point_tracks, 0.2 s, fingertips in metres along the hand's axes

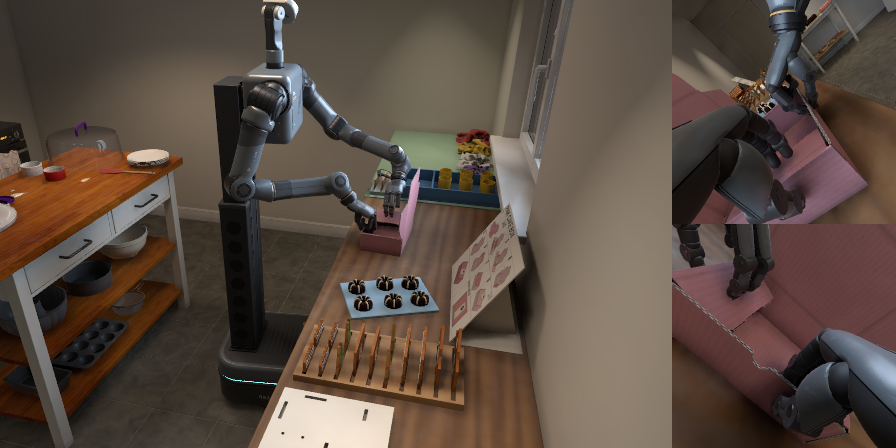R 112 29 1888, 2 91 41, 97 8 -22, 0, tips 17 39 122, 24 52 124, 6 51 123, -14 43 56. L 214 -45 1991, -5 99 11, 27 -9 96, 37, tips 17 -20 124, 26 -75 125, 6 -74 125, -13 -40 67. Base. Camera 891, 2 -90 -44
0: (364.9, 200.9, 1.838)
1: (362.2, 230.4, 1.890)
2: (367.4, 230.8, 1.885)
3 thumb: (0.017, 0.039, 0.122)
4 index: (0.024, 0.052, 0.124)
5 middle: (0.006, 0.051, 0.123)
6 ring: (-0.014, 0.043, 0.056)
10: (390.8, 181.3, 1.978)
11: (390.2, 211.1, 2.018)
12: (387.8, 212.2, 1.963)
13 thumb: (0.017, -0.020, 0.124)
14 index: (0.026, -0.075, 0.125)
15 middle: (0.006, -0.074, 0.125)
16 ring: (-0.013, -0.040, 0.067)
base: (0.000, 0.000, 0.000)

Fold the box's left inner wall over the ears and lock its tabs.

0: (364.8, 202.1, 1.840)
1: (361.7, 231.5, 1.892)
2: (367.0, 232.0, 1.888)
3 thumb: (0.023, 0.071, 0.105)
4 index: (0.022, 0.031, 0.113)
5 middle: (0.006, 0.036, 0.114)
6 ring: (-0.013, 0.043, 0.056)
10: (391.3, 181.9, 1.974)
11: (390.4, 211.5, 2.016)
12: (388.1, 212.9, 1.967)
13 thumb: (0.017, -0.025, 0.124)
14 index: (0.026, -0.070, 0.125)
15 middle: (0.006, -0.073, 0.125)
